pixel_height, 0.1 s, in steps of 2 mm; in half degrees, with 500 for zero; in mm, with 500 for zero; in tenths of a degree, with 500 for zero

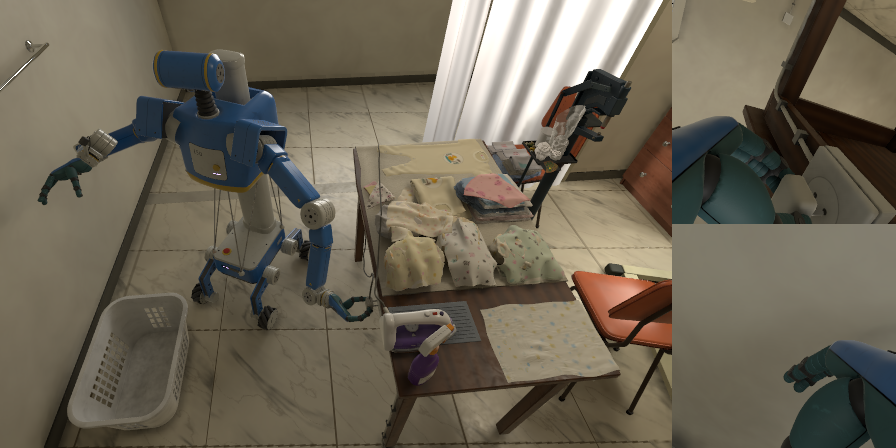R -866 814 881, 14 37 -92, -99 10 -11, 96, tips 15 -12 123, 21 106 124, 4 106 125. L 115 1160 701, 91 -40 8, -9 -1 100, 29, tips 14 -25 124, 20 -69 126, 4 -69 125. Base. Camera 1837, 0 73 69, 100 0 0

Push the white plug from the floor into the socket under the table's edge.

R060196512500500500500 L368304339500500500485t504458481i500531487m500516494 B500500500
